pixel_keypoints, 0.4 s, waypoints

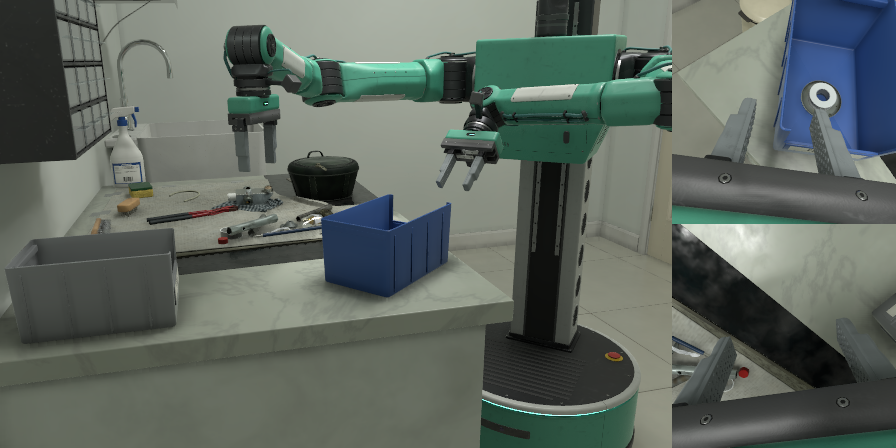R -148 -119 1105, 3 96 27, -40 26 -88, 86. L 234 -83 1154, -46 79 -41, -79 -15 60, 47. Camera 1128, -2 -96 -27

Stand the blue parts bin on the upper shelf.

R418308500 L628407483593472481620479484
